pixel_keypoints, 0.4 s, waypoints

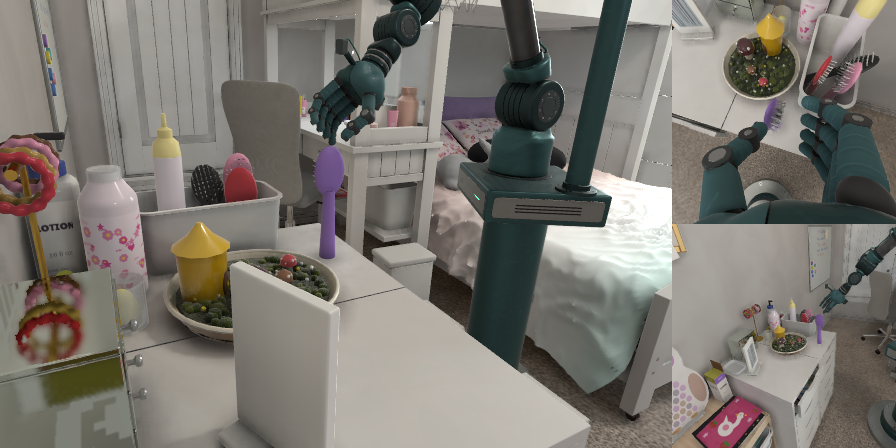R 0 -183 882, -50 85 -17, -72 -29 64, 40, tips 0 -30 144, 35 28 146, 12 28 147, -12 28 146, -35 28 147. Camera 384, 3 -94 -35

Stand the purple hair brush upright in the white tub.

R543279430511362458498352464t500500500i500500500m500500500l500500500
